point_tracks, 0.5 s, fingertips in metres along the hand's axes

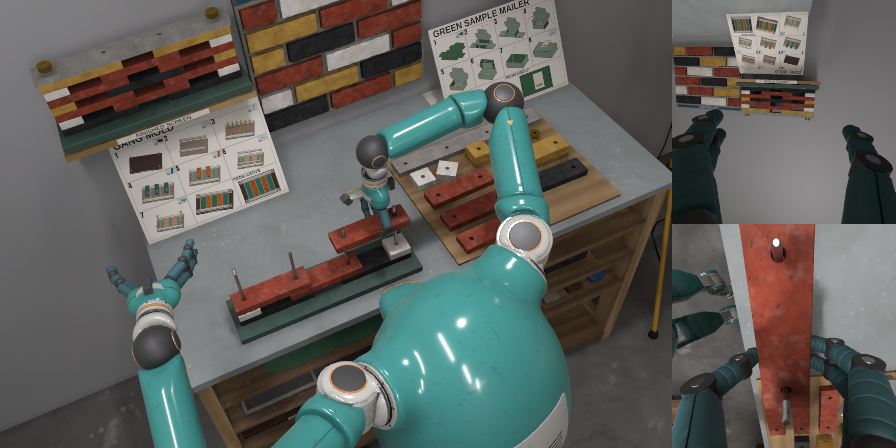R 101 -3 1635, 10 64 76, -39 -68 62, 49, tips 0 -33 145, 12 33 147, -12 33 146. L -338 69 1254, -25 -53 81, -96 28 -11, 126, tips 0 75 145, 12 -74 147, -12 -74 147. Base. Camera 1421, -10 -65 -76
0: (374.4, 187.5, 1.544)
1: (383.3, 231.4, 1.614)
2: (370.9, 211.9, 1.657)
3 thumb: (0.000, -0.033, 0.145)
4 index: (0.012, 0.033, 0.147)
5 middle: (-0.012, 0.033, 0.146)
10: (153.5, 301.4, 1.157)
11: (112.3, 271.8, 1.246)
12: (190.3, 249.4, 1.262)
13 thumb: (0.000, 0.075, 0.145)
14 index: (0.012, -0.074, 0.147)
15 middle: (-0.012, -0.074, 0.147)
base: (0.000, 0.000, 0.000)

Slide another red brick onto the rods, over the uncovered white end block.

0: (376.3, 209.4, 1.601)
1: (383.5, 248.8, 1.675)
2: (374.0, 233.5, 1.710)
3 thumb: (0.000, 0.002, 0.131)
4 index: (0.012, 0.004, 0.138)
5 middle: (-0.012, 0.004, 0.137)
10: (153.5, 301.4, 1.157)
11: (112.3, 271.8, 1.246)
12: (190.3, 249.5, 1.262)
